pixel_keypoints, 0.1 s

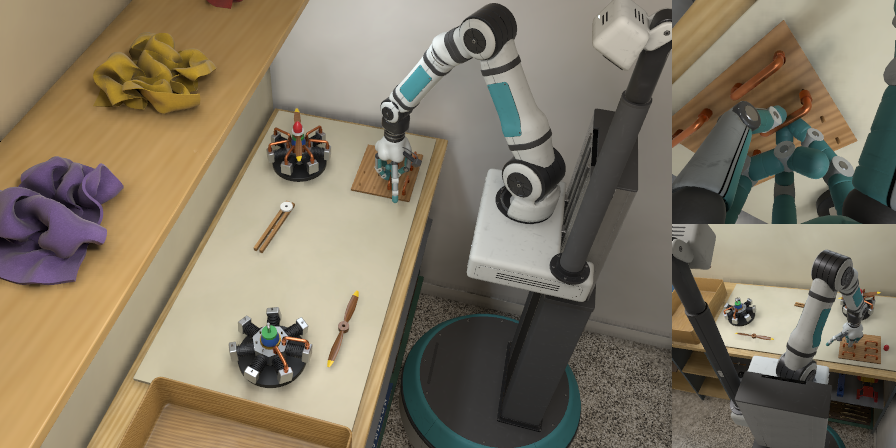R 164 -146 2058, 0 67 74, -96 -20 19, 6, tips 0 -10 146, 110 -36 130, 6 10 147, -6 10 147, 20 7 93. Base. Camera 1487, 0 -67 -74

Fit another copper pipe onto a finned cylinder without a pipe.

R555370485556417486551415485t500509495i501499499m495494496r505494496l500500501 B500500500
